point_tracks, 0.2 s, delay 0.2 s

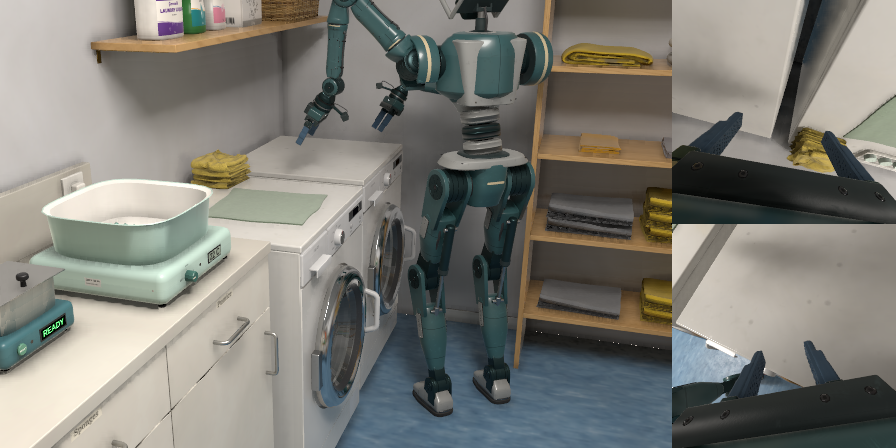R 163 -375 2898, -54 83 10, -30 -30 91, 55. L -104 -304 2599, -46 74 49, -31 38 -87, 110. Base. Camera 703, 0 -95 -32
0: (394.4, 99.4, 2.885)
1: (380.6, 127.6, 2.864)
2: (373.9, 124.0, 2.931)
10: (320.5, 106.9, 2.540)
11: (298.2, 140.6, 2.542)
12: (311.3, 130.2, 2.656)
base: (0.000, 0.000, 0.000)

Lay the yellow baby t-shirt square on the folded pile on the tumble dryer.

done
